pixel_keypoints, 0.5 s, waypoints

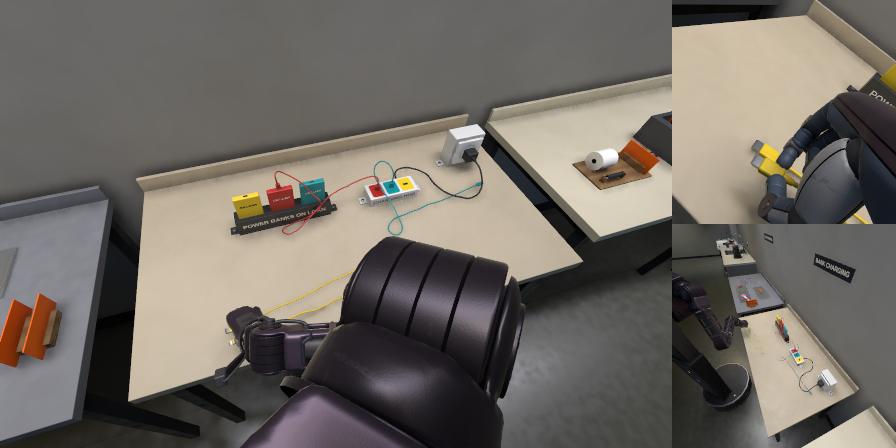R -200 236 663, -22 63 74, -52 -72 46, 2, tips 16 27 91, 15 46 93, 5 37 54, -8 33 49, -18 33 44. Base. Head -61 53. Camera 717, 0 -60 -80

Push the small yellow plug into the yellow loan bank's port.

R384619326399645385394635377t502524483i506476478m500501499r500501499l500501499 E501500
